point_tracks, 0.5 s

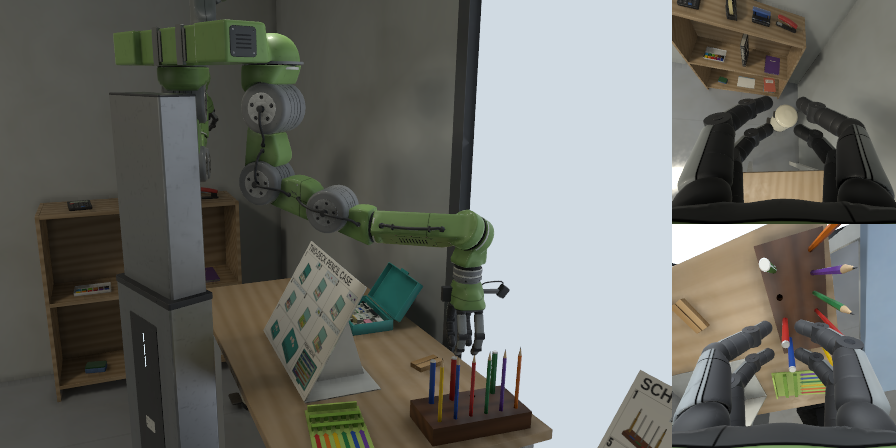R 274 261 1282, -1 97 24, 9 24 -97, 24, tips 19 -20 146, 18 20 147, -18 20 147, -18 -20 147. L -481 -353 2131, -11 48 87, 90 -32 29, 25, tips 18 21 147, 18 -20 147, -18 -20 147, -18 20 147. Base. Camera 1489, 0 -97 -24
0: (465.3, 291.6, 1.253)
1: (459.1, 339.6, 1.304)
2: (465.1, 348.5, 1.261)
3: (0.019, -0.020, 0.146)
4: (0.018, 0.020, 0.147)
5: (-0.018, 0.020, 0.147)
6: (-0.018, -0.020, 0.147)
10: (198.0, 102.7, 2.027)
11: (207.1, 122.9, 2.138)
12: (195.0, 126.4, 2.125)
13: (0.018, 0.021, 0.147)
14: (0.018, -0.020, 0.147)
15: (-0.018, -0.020, 0.147)
16: (-0.018, 0.020, 0.147)
base: (0.000, 0.000, 0.000)

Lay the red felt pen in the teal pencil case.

0: (464.4, 305.8, 1.260)
1: (458.6, 352.9, 1.311)
2: (464.6, 362.3, 1.268)
10: (198.2, 102.3, 2.027)
11: (207.2, 122.4, 2.138)
12: (195.1, 125.9, 2.124)
14: (0.018, -0.021, 0.147)
15: (-0.018, -0.021, 0.147)
16: (-0.018, 0.021, 0.147)
